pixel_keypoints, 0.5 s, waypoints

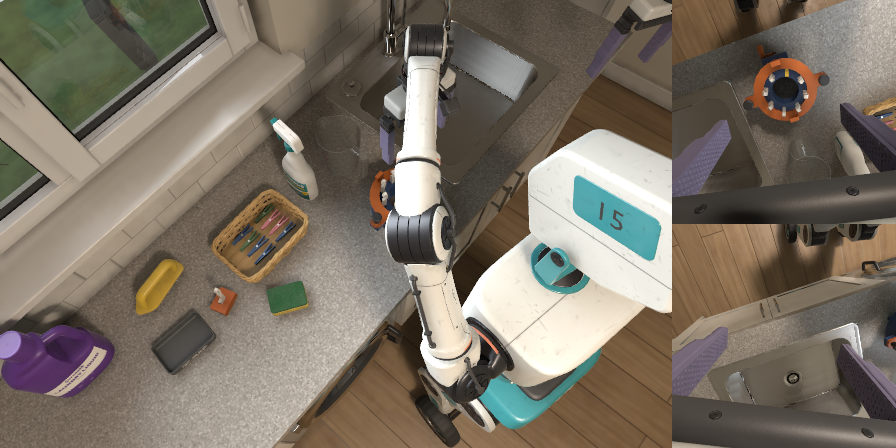R 603 -343 1035, -6 46 89, -93 31 -22, 128. L 160 -175 1001, 8 42 91, -79 58 -20, 128. Base. Camera 1211, -8 -42 -91

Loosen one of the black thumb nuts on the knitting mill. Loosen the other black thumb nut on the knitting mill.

R810242585797302576751316561 L581316500549401500603343500 B500500500
